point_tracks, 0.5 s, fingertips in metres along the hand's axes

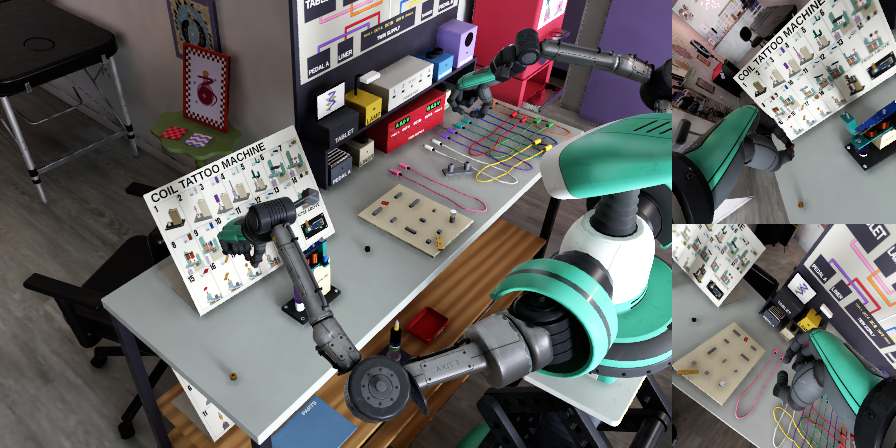R 319 -262 1470, 0 77 64, -86 -32 39, 5, tips 18 33 106, 18 62 108, 7 43 74, -10 40 66, -21 39 60. L -170 69 1207, -2 74 67, 67 51 -54, 1, tips 15 -36 124, 16 -59 125, 7 -44 65, -10 -42 58, -22 -41 53. Base. Camera 1950, 0 -76 -65
0: (473.5, 69.7, 1.393)
1: (471.0, 116.8, 1.465)
2: (461.4, 114.2, 1.475)
3 thumb: (0.018, 0.033, 0.106)
4 index: (0.018, 0.062, 0.108)
5 middle: (0.007, 0.043, 0.074)
6 ring: (-0.010, 0.040, 0.066)
7 little: (-0.021, 0.039, 0.060)
10: (245.3, 212.4, 1.126)
11: (253.2, 260.4, 1.201)
12: (247.0, 254.8, 1.212)
13 thumb: (0.015, -0.036, 0.124)
14 index: (0.016, -0.059, 0.125)
15 middle: (0.007, -0.044, 0.065)
16 ring: (-0.010, -0.042, 0.058)
17 little: (-0.022, -0.041, 0.053)
base: (0.000, 0.000, 0.000)

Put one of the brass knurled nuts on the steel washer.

0: (473.6, 69.5, 1.393)
1: (471.1, 116.7, 1.465)
2: (461.5, 114.1, 1.474)
3 thumb: (0.018, 0.032, 0.106)
4 index: (0.018, 0.061, 0.108)
5 middle: (0.007, 0.044, 0.074)
6 ring: (-0.010, 0.041, 0.065)
7 little: (-0.021, 0.039, 0.059)
10: (298.8, 184.8, 1.180)
11: (303.8, 232.0, 1.256)
12: (296.3, 228.0, 1.265)
13 thumb: (0.016, -0.044, 0.122)
14 index: (0.017, -0.050, 0.123)
15 middle: (0.007, -0.045, 0.063)
16 ring: (-0.010, -0.043, 0.056)
17 little: (-0.022, -0.042, 0.051)
base: (0.000, 0.000, -0.001)
